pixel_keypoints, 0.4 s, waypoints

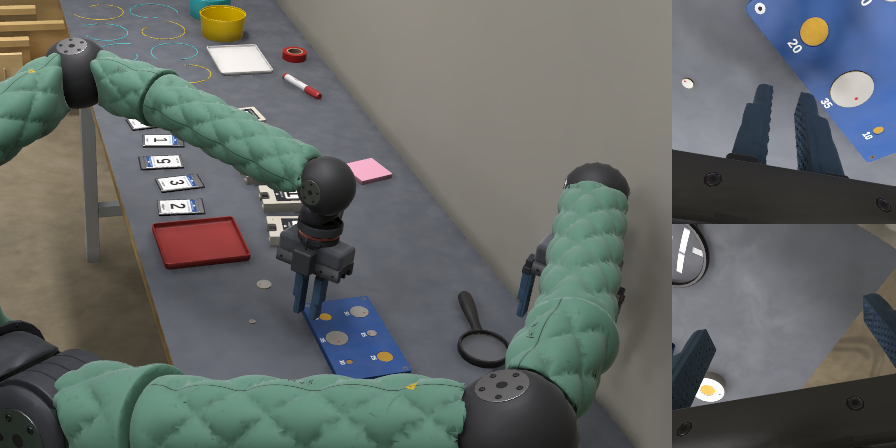R 322 140 1445, -9 85 52, 85 33 -40, 110. L -45 130 1588, -15 90 42, 85 33 -41, 18. Camera 984, 9 -85 -52

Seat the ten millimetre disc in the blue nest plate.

R742540500682620500768671500 L435519515431630508411616508
